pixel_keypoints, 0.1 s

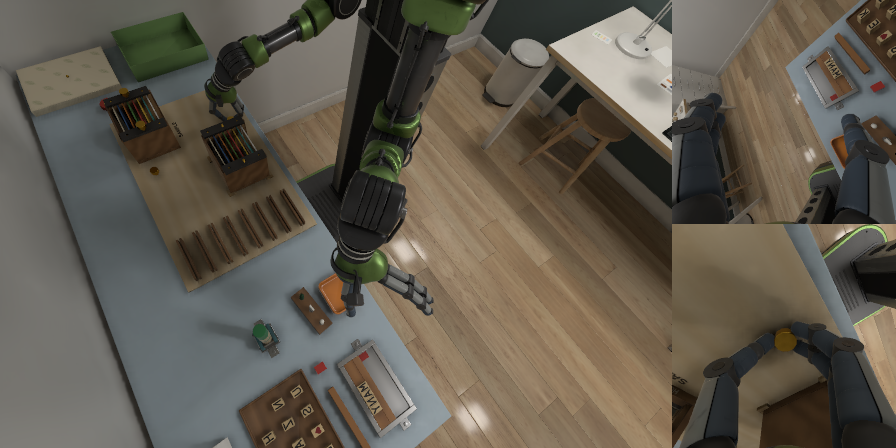R -352 -350 1102, -5 41 91, 100 -1 6, 17, tips 0 -18 146, 12 16 148, -12 16 148. L 91 150 601, 45 74 50, -86 21 47, 126, tips 0 75 145, 12 -74 147, -12 -74 147. Base. Camera 917, 9 -41 -91

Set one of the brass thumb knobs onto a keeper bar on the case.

R385300500390342501398342500t500506497i500495497m500495497 L521555500514627500588616500 B500500500
